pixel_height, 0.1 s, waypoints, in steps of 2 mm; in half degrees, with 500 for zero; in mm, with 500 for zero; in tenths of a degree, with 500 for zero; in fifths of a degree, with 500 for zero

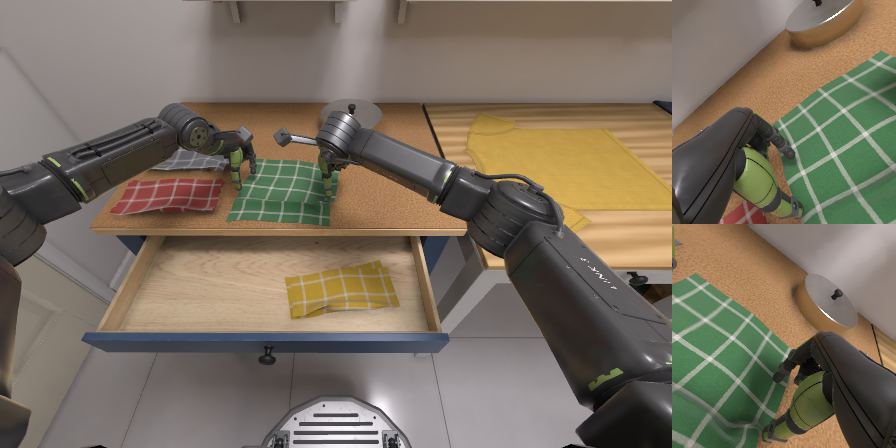R -23 462 534, -8 100 3, 3 -3 100, 40, tips 8 -6 124, 21 56 125, 7 43 74, -10 40 66, -21 39 59. L -222 465 559, 9 100 2, -18 4 -98, 40, tips 6 5 123, 21 -55 125, 6 -46 61, -10 -44 54, -22 -42 49. Base. Head 0 50. Camera 1307, 0 77 64, 100 0 0

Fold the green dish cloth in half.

R327176423501508500499t500500500i500500500m500500500l500500500 L250168422500500500499t500500500i500500500m500500501r500500500l500500500 B500499500 E499500
